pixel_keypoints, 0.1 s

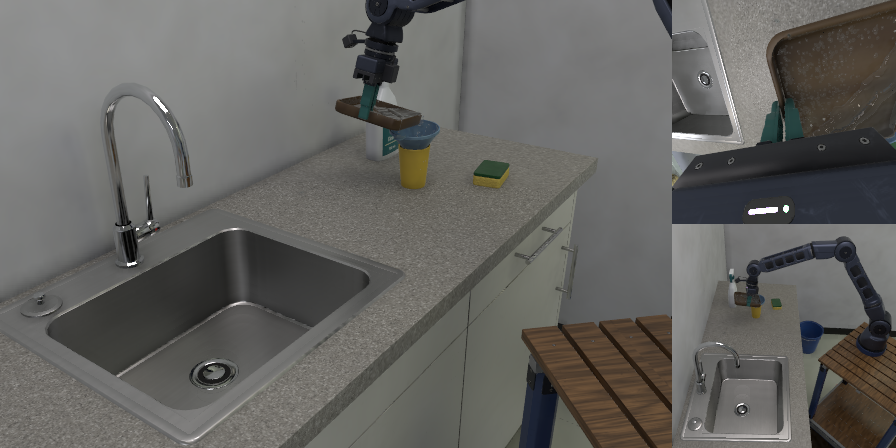R 64 -238 1465, -21 91 37, 46 -24 85, 5. Camera 1546, -2 -90 -44

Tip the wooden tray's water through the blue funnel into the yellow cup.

R541248499527332501530331498
